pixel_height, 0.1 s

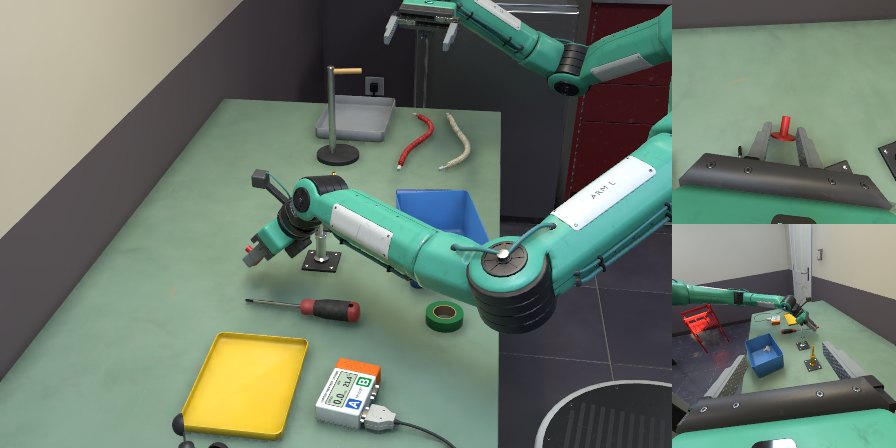R 152 510 1587, -31 26 -92, -95 -4 31, 110. L -153 764 1199, -56 73 38, 56 0 83, 35. Camera 822, -1 51 86, 100 2 0

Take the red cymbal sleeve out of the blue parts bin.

R416039313500500500500 L258255052500499501497
